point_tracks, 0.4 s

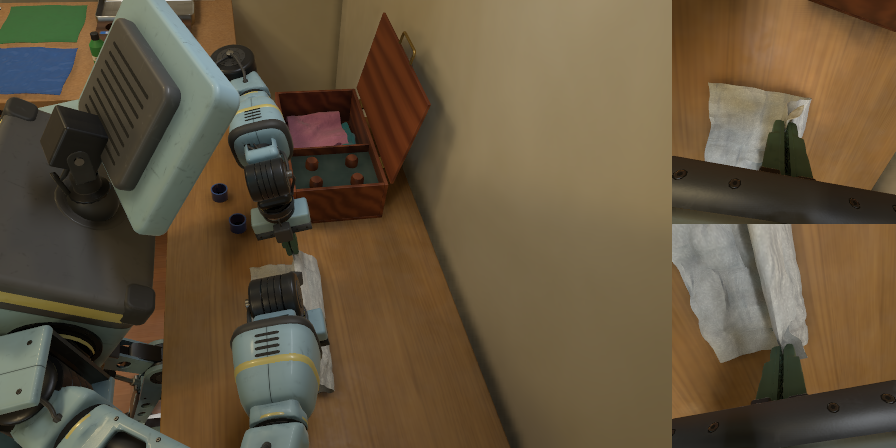R -55 241 942, 16 63 76, 97 -23 -2, 2. L -93 51 1110, 15 63 76, 98 -21 -1, 2. Base. Camera 959, 7 -66 -74
0: (288.8, 325.9, 0.850)
1: (298.0, 359.3, 0.942)
2: (310.0, 356.5, 0.942)
10: (277.8, 210.3, 1.018)
11: (296.1, 246.1, 1.109)
12: (285.8, 248.3, 1.110)
base: (0.000, 0.000, 0.000)

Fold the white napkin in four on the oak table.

0: (265.2, 339.8, 0.866)
1: (278.8, 370.7, 0.958)
2: (291.3, 367.6, 0.957)
10: (258.6, 222.8, 1.034)
11: (280.9, 256.4, 1.125)
12: (270.1, 259.0, 1.126)
